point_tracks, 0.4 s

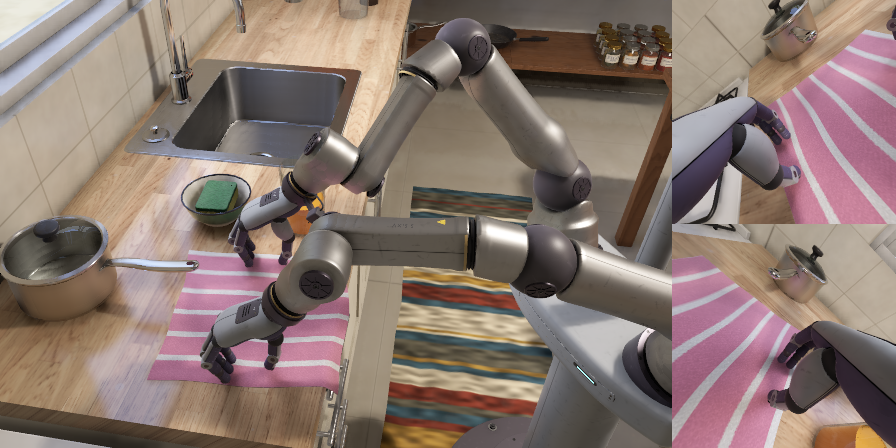R -131 63 1133, -1 77 63, -100 -3 3, 45, tips 16 21 137, 25 82 138, 5 82 138, -15 83 134. L -134 212 943, 1 77 63, 100 2 -4, 45, tips 17 -21 137, 25 -82 138, 5 -82 138, -15 -83 134. Camera 781, 0 -78 -63
0: (260.3, 205.6, 1.057)
1: (282.2, 257.3, 1.132)
2: (247.3, 256.2, 1.134)
3: (0.016, 0.021, 0.137)
4: (0.025, 0.082, 0.138)
5: (0.005, 0.082, 0.138)
6: (-0.015, 0.083, 0.134)
10: (239.8, 306.9, 0.867)
11: (269.0, 360.9, 0.942)
12: (227.2, 359.5, 0.944)
13: (0.017, -0.021, 0.137)
14: (0.025, -0.082, 0.138)
15: (0.005, -0.082, 0.138)
16: (-0.015, -0.083, 0.134)

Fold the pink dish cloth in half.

0: (260.3, 207.6, 1.060)
1: (282.3, 259.1, 1.135)
2: (247.3, 258.0, 1.137)
3: (0.017, 0.020, 0.137)
6: (-0.015, 0.082, 0.134)
10: (239.9, 309.2, 0.870)
11: (269.1, 362.8, 0.945)
12: (227.2, 361.5, 0.947)
13: (0.016, -0.020, 0.137)
14: (0.025, -0.081, 0.138)
